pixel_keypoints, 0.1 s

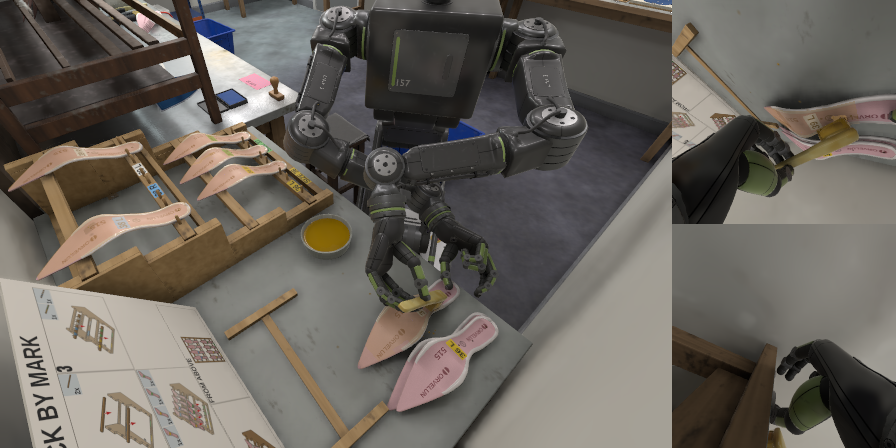R 254 124 655, -25 85 -47, 96 15 -24, 40, tips 14 19 124, 24 75 125, 6 74 125, -10 40 66, -21 39 60. L 138 120 540, 60 71 -37, 64 -70 -30, 4, tips 14 -41 123, 22 -57 126, 4 -61 125, -14 -61 123, -28 -65 110. Base. Camera 1387, -1 -67 -75

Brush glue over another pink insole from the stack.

R630515504611589505640597507t510500501i500500500r500500501l501500500 L538528508589602511581612508t505481491i498513495m500500500r501505498l500500500 B500500500
